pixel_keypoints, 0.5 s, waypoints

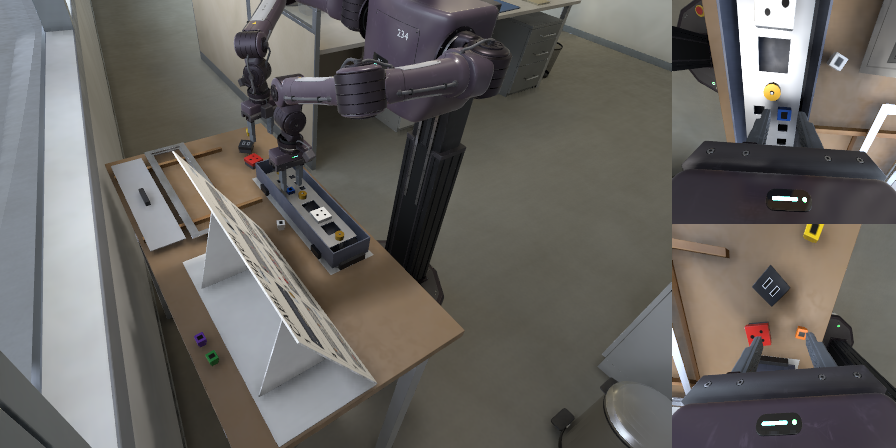R -242 -294 1366, -6 72 69, 68 -47 56, 62. L -129 -117 1208, -6 73 68, -84 34 -43, 38. Base. Camera 830, 6 -73 -69

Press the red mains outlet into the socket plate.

R416330491409388492429374492 L479407426469468431487458432 B500500500
